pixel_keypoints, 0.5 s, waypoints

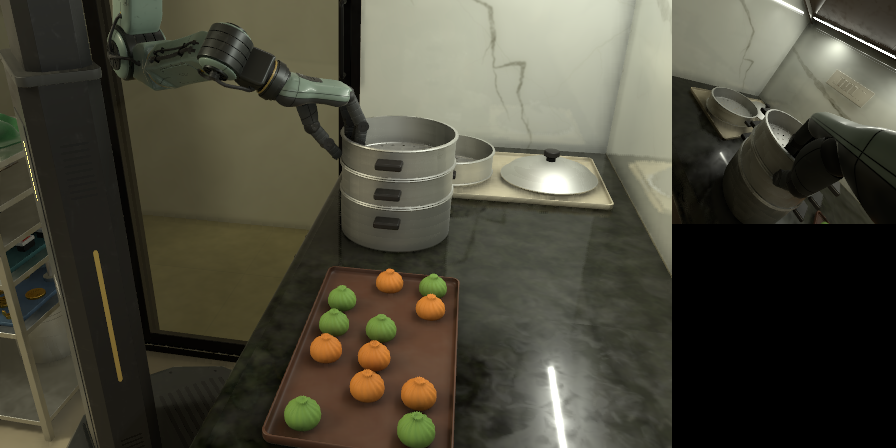R 9 -136 1096, 31 81 49, 91 -40 8, 3, tips 19 45 149, 25 69 151, 6 65 150, -16 68 146. Base. Camera 1336, 0 -90 -44

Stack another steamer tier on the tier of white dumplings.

R482290500492392499516376501t500488500i501511499m500515500r500512500 B500500500
